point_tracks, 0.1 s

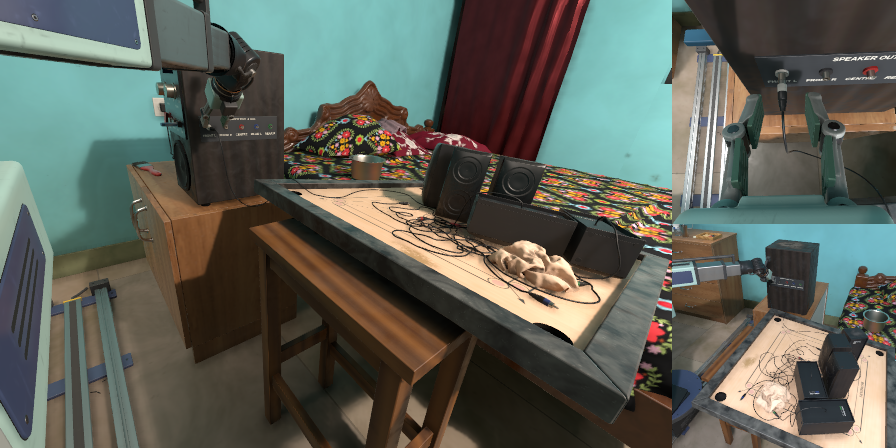R -325 -277 813, -52 31 79, 78 -21 60, 39. Base. Camera 930, 7 -91 -41
0: (224.4, 90.5, 0.717)
1: (202.4, 119.9, 0.795)
2: (224.9, 119.7, 0.830)
base: (0.000, 0.000, 0.000)

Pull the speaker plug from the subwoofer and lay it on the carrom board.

0: (221.4, 97.1, 0.736)
1: (200.2, 125.2, 0.814)
2: (222.3, 124.8, 0.849)
